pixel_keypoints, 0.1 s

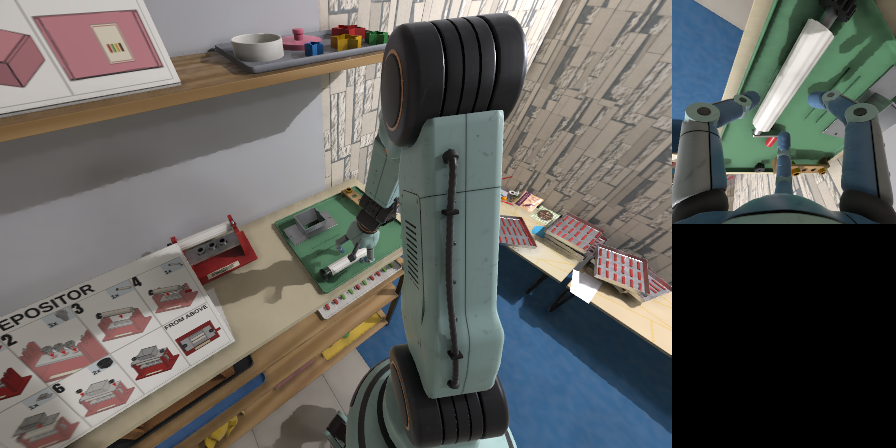R 59 82 783, -17 52 84, -56 -75 35, 61, tips 0 -39 147, 33 20 147, -33 19 146. Base. Camera 1543, 0 -69 -73

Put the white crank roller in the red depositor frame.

R525512517523553517510526512t500500500i500500500m500500500 B500500500
